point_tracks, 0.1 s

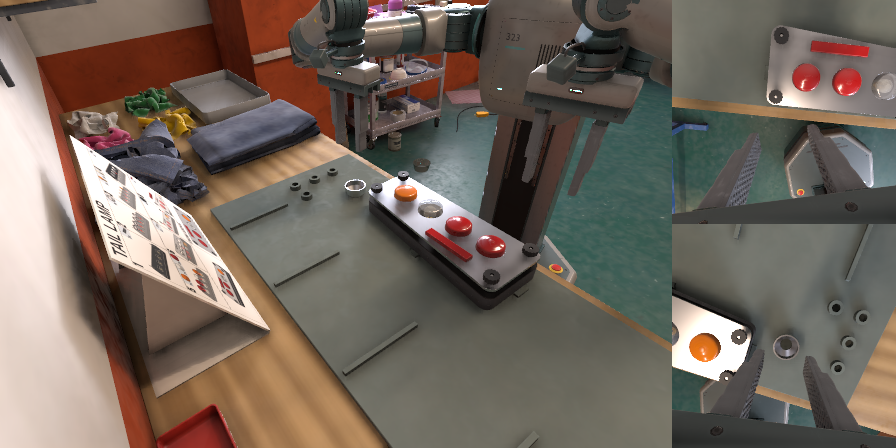R 32 -182 847, 7 78 62, -71 -40 58, 49. L 347 -72 624, 7 78 62, -75 -37 55, 59. Base. Camera 546, -7 -78 -62
0: (347.1, 85.0, 0.773)
1: (361.5, 144.4, 0.827)
2: (338.4, 135.7, 0.867)
10: (573.5, 106.3, 0.549)
11: (525.4, 171.1, 0.646)
12: (577.1, 186.1, 0.602)
base: (0.000, 0.000, 0.000)

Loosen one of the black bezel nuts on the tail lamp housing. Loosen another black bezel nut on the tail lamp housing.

0: (363.2, 90.8, 0.777)
1: (371.6, 150.4, 0.830)
2: (357.7, 139.9, 0.873)
10: (556.7, 128.9, 0.546)
11: (517.2, 192.0, 0.638)
12: (554.4, 206.0, 0.603)
